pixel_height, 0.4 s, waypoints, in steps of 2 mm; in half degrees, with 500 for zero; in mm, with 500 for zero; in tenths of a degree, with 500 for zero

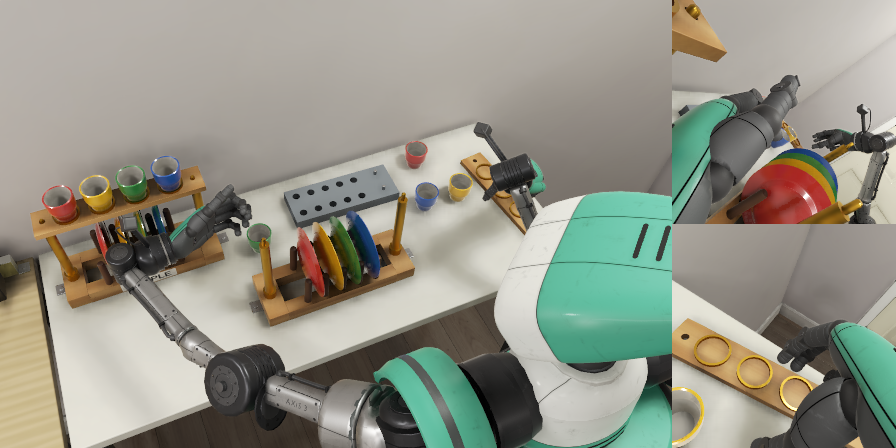R 370 1019 874, -18 95 26, 84 1 54, 72, tips 15 3 125, 23 90 126, 6 91 126, -10 40 66, -22 39 60. L -146 930 691, 98 0 -18, -18 0 -98, 0, tips 64 -95 80, 23 -80 105, 5 -84 111, -13 -78 106, -32 -69 91. Base. Camera 1946, 1 80 60, 100 -2 0

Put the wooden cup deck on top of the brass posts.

R512189446474506483501t500500500m500500500r500500501l500500500 L245229508t500500500i500500500m500500500r500501500l500500500 B500500500
